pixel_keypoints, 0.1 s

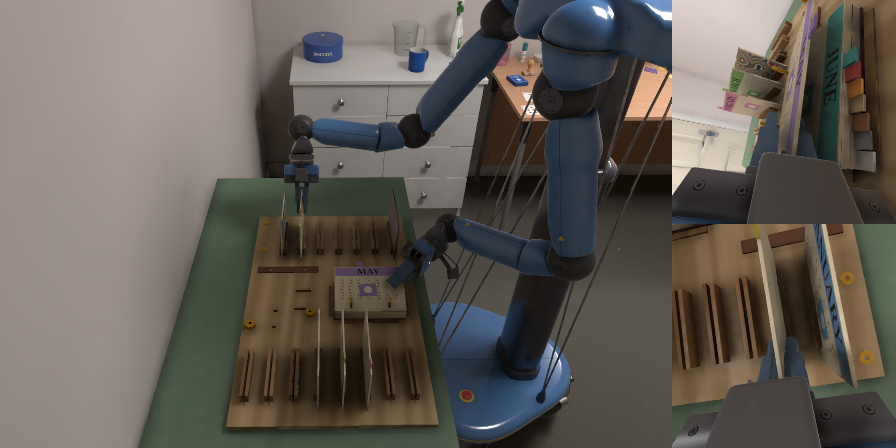R -95 -42 1492, 0 99 11, -100 0 -1, 6. L 139 144 1283, -69 60 -41, -1 56 83, 16. Base. Camera 973, 0 -79 -62

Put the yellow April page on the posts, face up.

R465412500469476500462476500 L587541500555593503557581498 B500500500
